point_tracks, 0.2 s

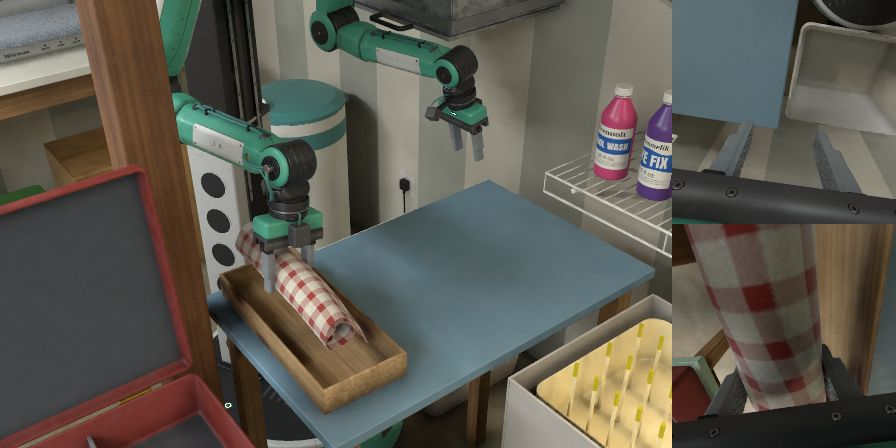R -82 96 1322, -2 93 36, 82 -19 55, 63. L 298 -167 1741, 22 78 58, -53 -40 75, 60. Base. Camera 1690, -5 -85 -53
0: (287.4, 213.5, 1.279)
1: (266.3, 284.9, 1.299)
2: (307.4, 273.9, 1.345)
10: (460.4, 102.3, 1.672)
11: (455.8, 143.0, 1.771)
12: (479.1, 154.7, 1.712)
base: (0.000, 0.000, 0.000)

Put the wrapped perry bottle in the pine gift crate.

0: (281.0, 214.1, 1.277)
1: (261.2, 284.3, 1.301)
2: (298.4, 275.8, 1.338)
10: (460.6, 102.3, 1.672)
11: (456.0, 143.1, 1.771)
12: (479.3, 154.7, 1.712)
